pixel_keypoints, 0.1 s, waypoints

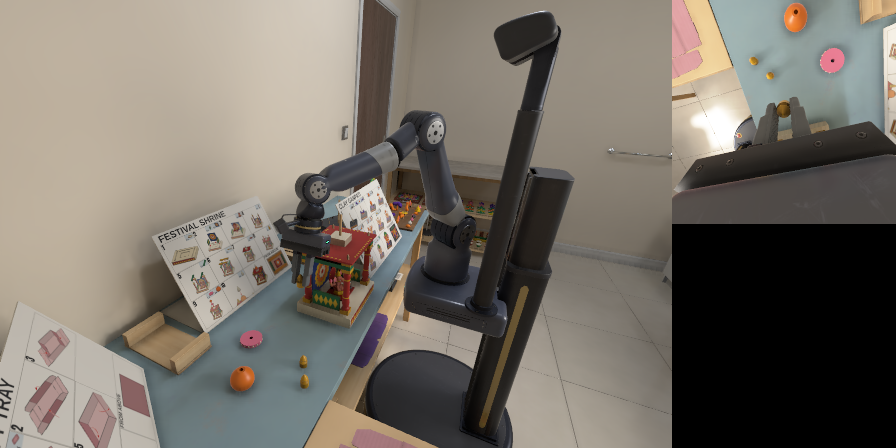R -86 135 764, -14 98 15, -91 -19 37, 19. Base. Camera 632, 3 -92 -39

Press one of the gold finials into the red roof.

R472477567470546570463543561 B500501500
